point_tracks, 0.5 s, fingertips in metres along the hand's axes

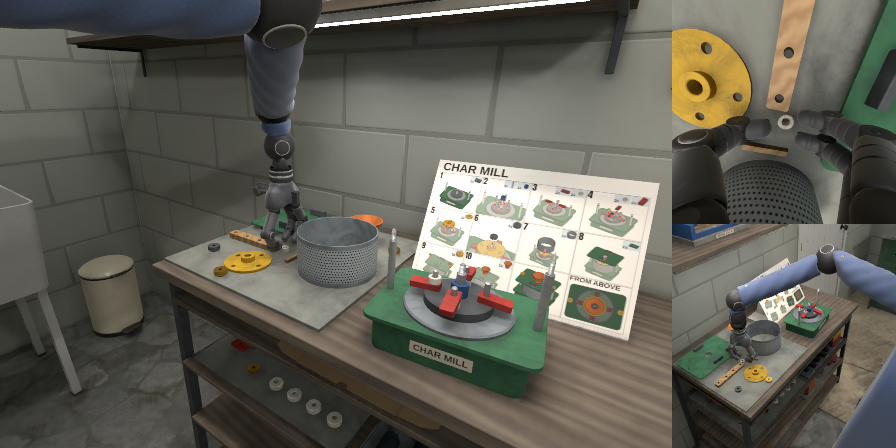R -139 54 1007, 0 93 36, 45 -32 83, 29, tips 0 -26 158, 15 25 161, -15 25 160. Base. Camera 433, 1 -94 -35
0: (281.4, 200.6, 0.964)
1: (278.2, 246.5, 0.987)
2: (288.5, 240.0, 1.027)
3 thumb: (0.000, -0.026, 0.158)
4 index: (0.015, 0.025, 0.161)
5 middle: (-0.015, 0.025, 0.160)
base: (0.000, 0.000, 0.000)

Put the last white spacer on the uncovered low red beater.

0: (281.7, 205.9, 0.970)
1: (278.6, 251.3, 0.993)
2: (288.8, 244.7, 1.033)
